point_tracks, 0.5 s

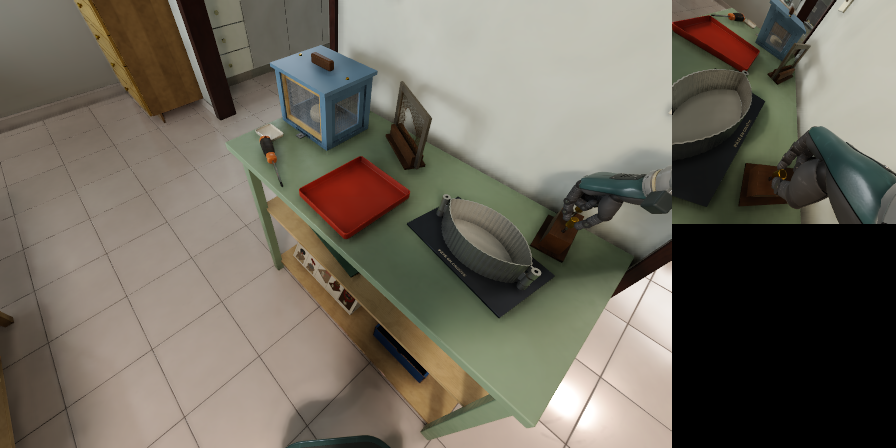R 488 -10 611, 1 63 77, -41 -70 58, 3, tips 15 33 124, 16 57 125, 6 44 71, -10 40 63, -21 39 57. Base. Camera 564, 0 -63 -77
0: (615.1, 173.4, 0.518)
1: (578.0, 221.9, 0.604)
2: (568.2, 214.2, 0.617)
3: (0.015, 0.033, 0.124)
4: (0.016, 0.057, 0.125)
5: (0.006, 0.044, 0.071)
6: (-0.010, 0.040, 0.063)
7: (-0.021, 0.039, 0.057)
base: (0.000, 0.000, 0.000)

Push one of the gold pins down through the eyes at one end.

0: (616.8, 171.6, 0.515)
1: (578.6, 220.1, 0.602)
2: (570.0, 213.4, 0.613)
3: (0.016, 0.045, 0.120)
4: (0.018, 0.045, 0.121)
5: (0.006, 0.044, 0.066)
6: (-0.010, 0.041, 0.057)
7: (-0.021, 0.040, 0.053)
